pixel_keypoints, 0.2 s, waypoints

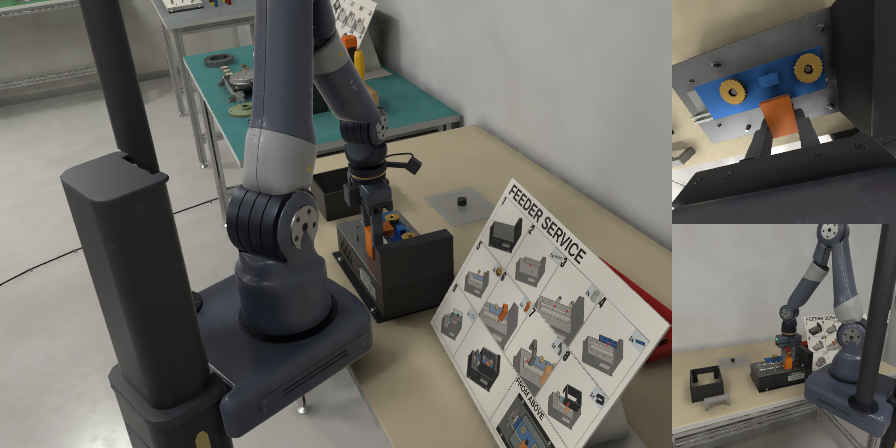R 71 21 1336, 10 87 48, 31 43 -85, 33. Base. Camera 1629, -10 -87 -48

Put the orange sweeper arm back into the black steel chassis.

R531430500534512490538519510 B500500500
